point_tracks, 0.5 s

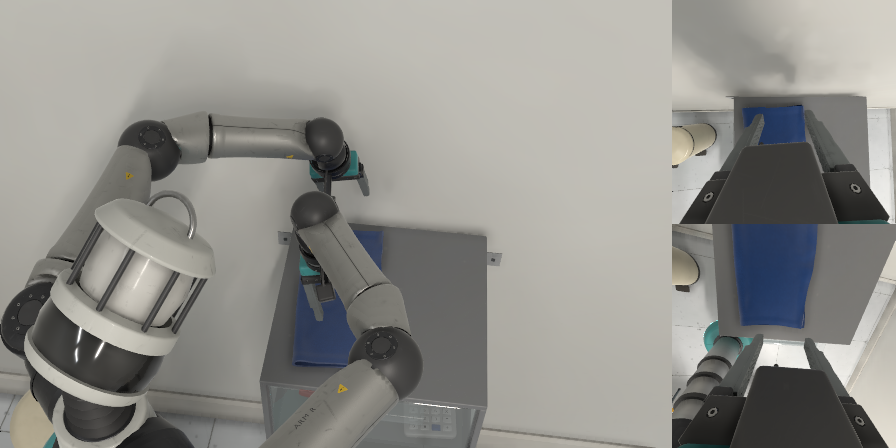R 8 142 1293, 16 68 72, 98 -7 -16, 60. L 19 -61 1473, 18 32 93, 98 -7 -17, 60. Camera 2070, 1 -68 -74
0: (327.0, 263.2, 1.207)
1: (315.4, 311.9, 1.299)
2: (364.3, 309.1, 1.287)
10: (333.5, 165.2, 1.361)
11: (366.8, 188.6, 1.466)
12: (324.2, 191.9, 1.480)

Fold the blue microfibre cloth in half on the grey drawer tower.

0: (325.6, 262.2, 1.206)
1: (314.0, 311.1, 1.299)
2: (362.9, 308.4, 1.286)
10: (332.7, 165.0, 1.360)
11: (365.7, 188.2, 1.466)
12: (323.0, 191.2, 1.479)
